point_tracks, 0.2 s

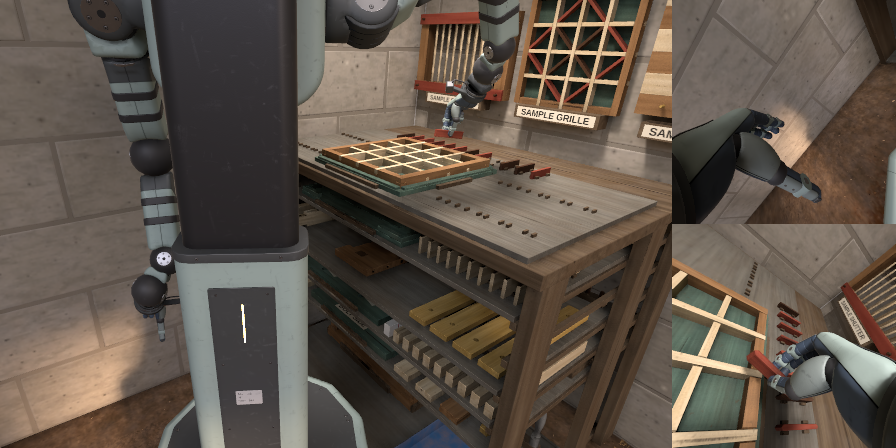R 315 -257 1172, -16 90 41, -11 -43 90, 3, tips 12 31 104, 20 46 105, 4 47 105, -8 36 46. L -442 252 1047, -6 89 46, 50 42 -76, 81, tips 13 10 103, 18 -89 104, 3 -89 105, -11 -90 102. Base. Camera 1150, 3 -92 -40
0: (460.2, 86.4, 1.123)
1: (449.5, 131.7, 1.162)
2: (446.7, 129.8, 1.182)
3: (0.012, 0.031, 0.104)
4: (0.020, 0.046, 0.105)
5: (0.004, 0.047, 0.105)
6: (-0.008, 0.036, 0.046)
10: (151.1, 284.5, 0.992)
11: (161.3, 336.7, 1.009)
12: (154.1, 312.2, 1.085)
13: (0.013, 0.010, 0.103)
14: (0.018, -0.089, 0.104)
15: (0.003, -0.089, 0.105)
16: (-0.011, -0.090, 0.102)
base: (0.000, 0.000, 0.000)

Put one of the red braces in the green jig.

0: (447.7, 86.5, 1.127)
1: (435.2, 131.1, 1.169)
2: (433.8, 129.5, 1.187)
3: (0.014, 0.050, 0.096)
4: (0.018, 0.035, 0.102)
5: (0.004, 0.038, 0.100)
10: (151.1, 284.5, 0.992)
11: (161.3, 336.7, 1.009)
12: (154.0, 312.2, 1.085)
